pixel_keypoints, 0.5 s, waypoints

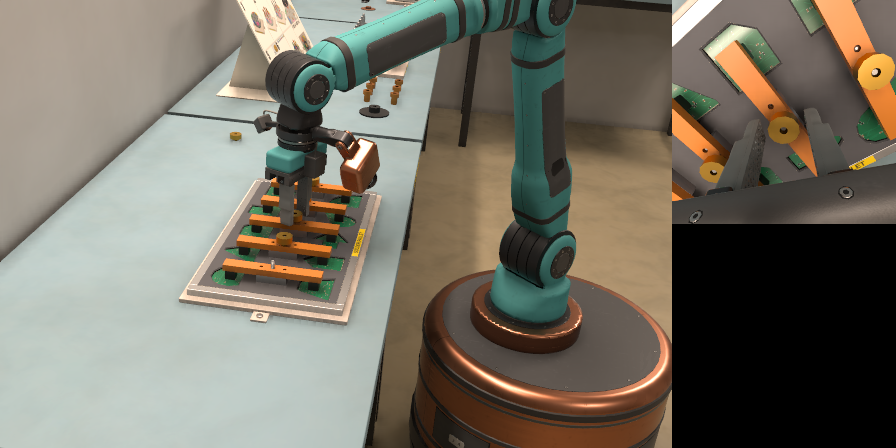R -68 -19 1354, -6 89 44, 52 -35 78, 36. Camera 647, 6 -89 -44

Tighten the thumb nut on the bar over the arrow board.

R461381500465492499452471500
